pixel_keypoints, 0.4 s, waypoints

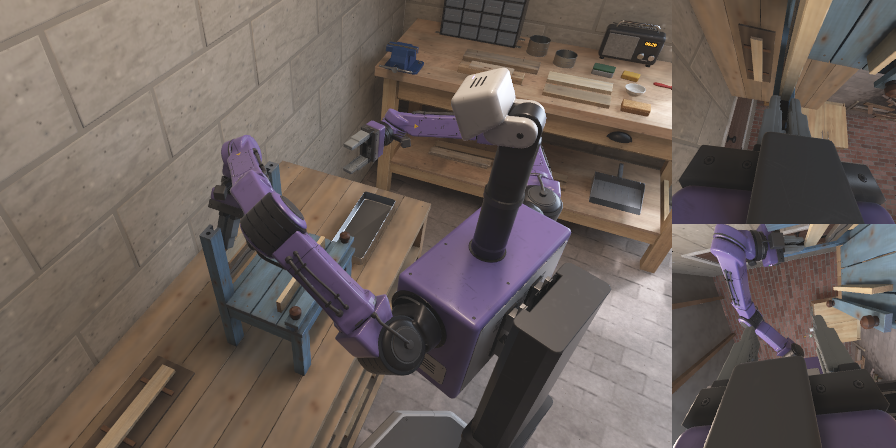R 37 -175 1321, -64 53 -56, 0 72 69, 66. L -260 42 1181, -23 95 22, 91 29 -30, 11. Base. Camera 1196, 0 -72 -69

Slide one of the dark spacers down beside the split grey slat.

R540370500 L407446504402521506395517503 B500500500
